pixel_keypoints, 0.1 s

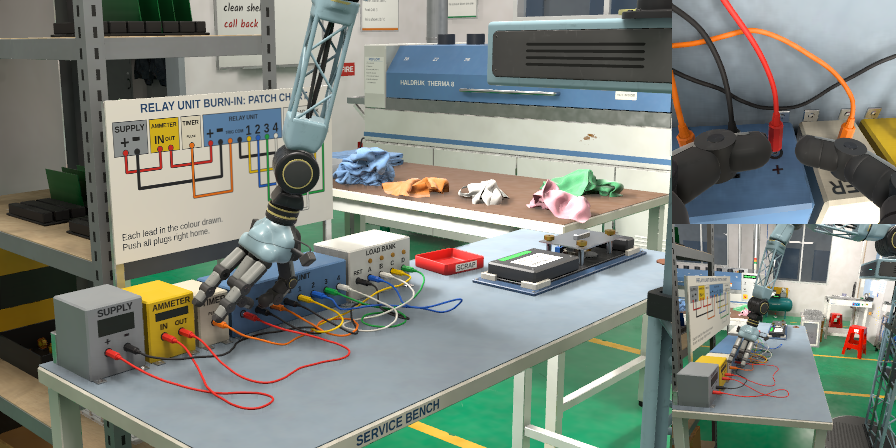R -153 154 1682, -29 92 26, -68 -1 -73, 16, tips 0 -21 158, 30 110 168, 0 18 161, -30 112 167. Base. Camera 571, -1 -98 -21

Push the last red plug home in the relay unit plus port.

R443515486434602488417605485t500500500i500513490m500500500r500512491
